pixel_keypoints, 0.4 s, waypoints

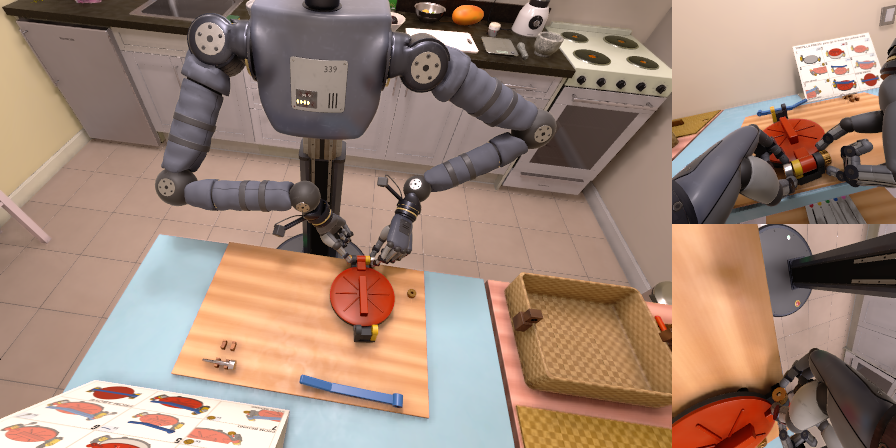R 31 91 871, 61 79 8, -4 -8 100, 13, tips 14 27 124, 15 66 125, 6 44 69, -10 40 61, -21 39 55. L 103 94 869, -54 70 46, -2 -56 83, 9, tips 16 -30 124, 16 -64 125, 7 -43 67, -9 -40 60, -21 -39 54. Camera 770, 5 -63 -77

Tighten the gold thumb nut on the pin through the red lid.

R483498537511547507510550492t502511497i501491498m500500503r499500503l501501503 L567516471536545492538555505t501479493i503518494m500500502r500501501l501501501
